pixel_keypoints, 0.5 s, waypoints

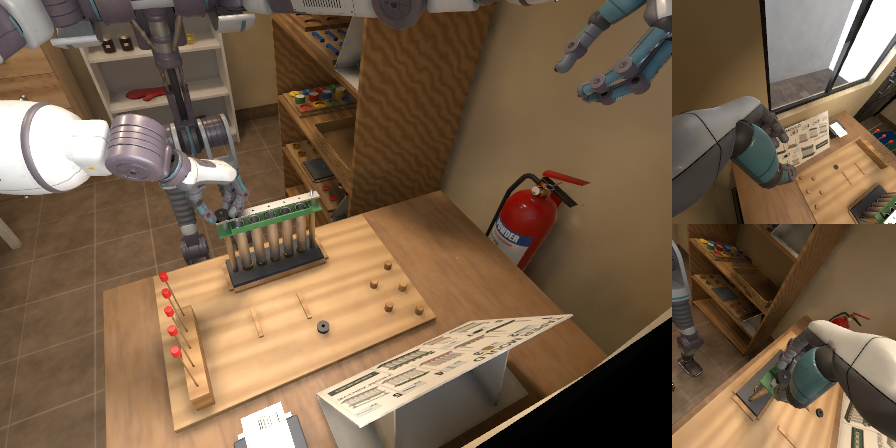R -256 -27 806, -4 71 70, 74 -45 50, 23, tips 20 35 153, 33 78 154, 9 79 154. L 362 -222 537, -56 56 61, -20 -81 55, 42, tips 22 -27 153, 30 -89 155, 6 -89 154. Base. Camera 807, 4 -71 -71

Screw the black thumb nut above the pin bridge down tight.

R373414500379481513391480488t502518495i499494499m500493498 L832162499729257503755296498t500500500i500501500m500499501 B500500500
